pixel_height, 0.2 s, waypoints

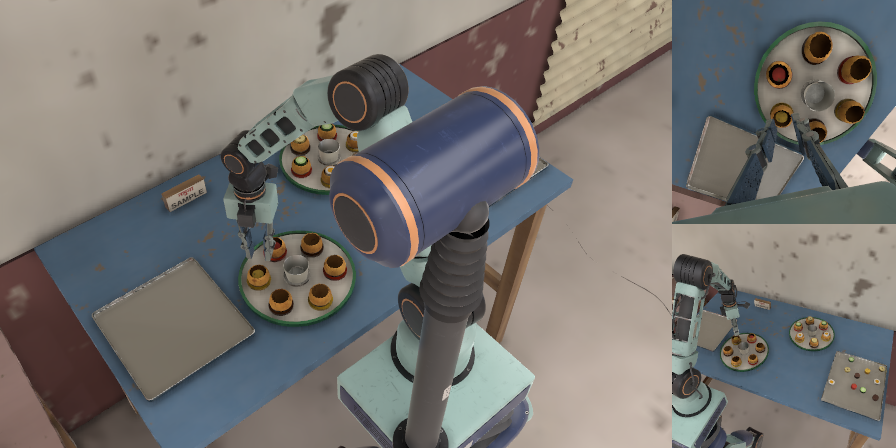R -182 1105 912, 0 100 0, 99 0 -17, 29. Base. Camera 1217, -1 75 67, 100 1 0

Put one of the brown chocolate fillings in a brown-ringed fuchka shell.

R258248113500500500500 B501486500
